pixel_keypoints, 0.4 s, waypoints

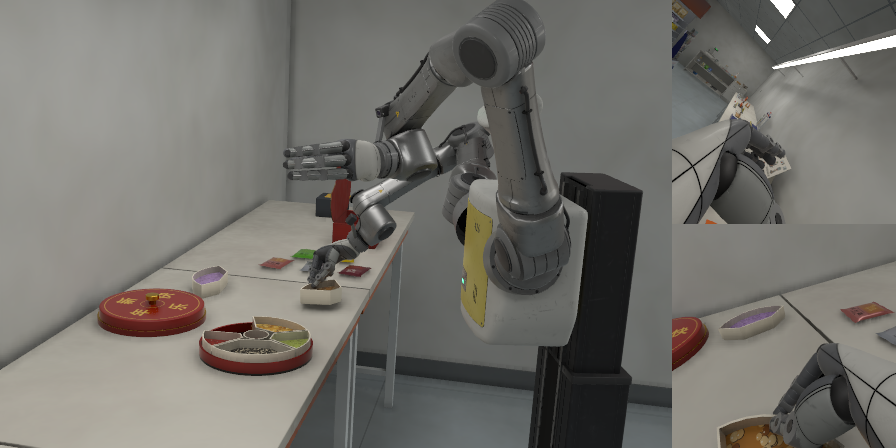R -59 156 2104, -43 83 -36, -68 -3 73, 0, tips 18 44 133, 18 56 135, 7 49 68, -11 47 60. L -69 -108 1321, -100 9 0, -1 -8 100, 104, tips 9 10 133, 25 -112 135, 6 -113 135, -11 -113 131. Base. Camera 670, 4 -97 -22

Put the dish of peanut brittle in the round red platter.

R492501485476560483469559486t506541476i509458472m500500500r500500500 L530391499 B500500500
